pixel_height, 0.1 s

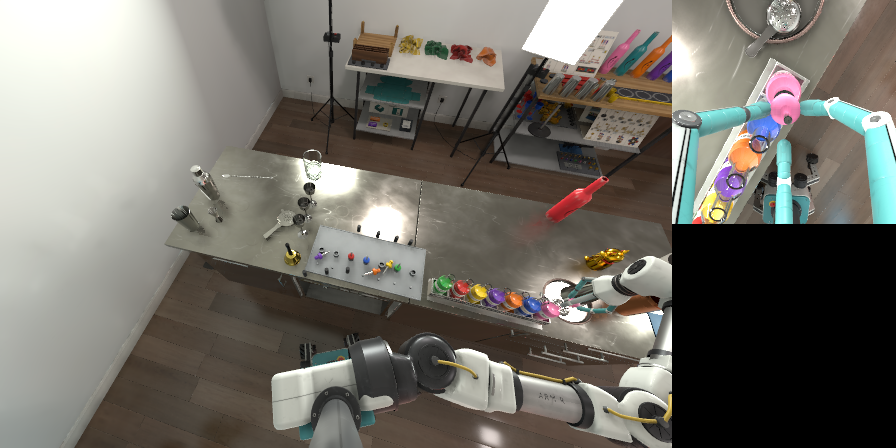R 807 911 208, 10 100 1, -26 3 -96, 36, tips 0 -20 201, 20 12 202, -26 15 200. Base. Camera 1149, -1 87 50, 100 1 0

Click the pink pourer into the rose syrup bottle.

R570302232502500490485t500503499i497496499m500500500 B500500500
